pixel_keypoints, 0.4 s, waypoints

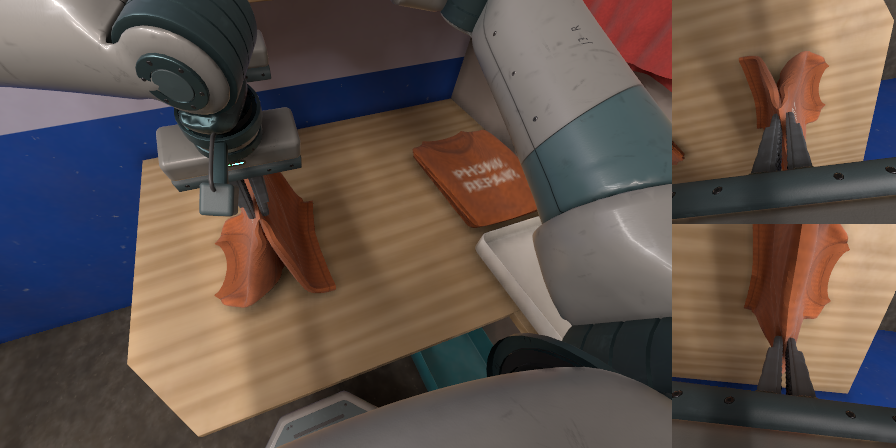R -169 -162 536, -6 47 88, -96 23 -18, 6. L -116 -25 432, -9 36 93, -96 23 -18, 7. Base. Head -20 52. Camera 1404, 0 -61 -79

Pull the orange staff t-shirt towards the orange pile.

R368200371399315397386318398 L375324319394428369413423369 B500500499
